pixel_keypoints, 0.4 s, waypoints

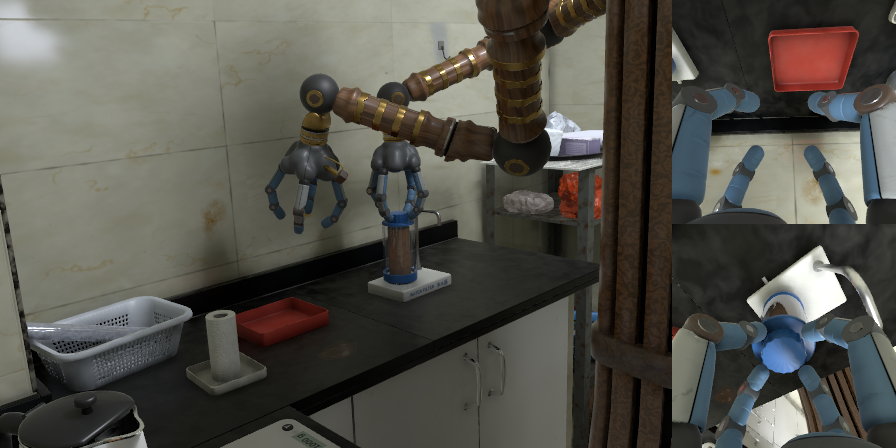R 157 -31 1650, 6 97 21, 79 8 -61, 61, tips 0 -41 179, 41 0 179, 0 40 178, -40 0 179. L -72 -17 1453, -14 88 46, -15 44 -89, 81, tips 0 50 178, 50 0 178, 0 -50 178, -50 0 178. Camera 551, -6 -97 -22

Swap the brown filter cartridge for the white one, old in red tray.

R558411500557476511564486489t500500500i500500500m500500500r500500500 L473414500462503498471472502t500500500i500500500m500500500r500500500
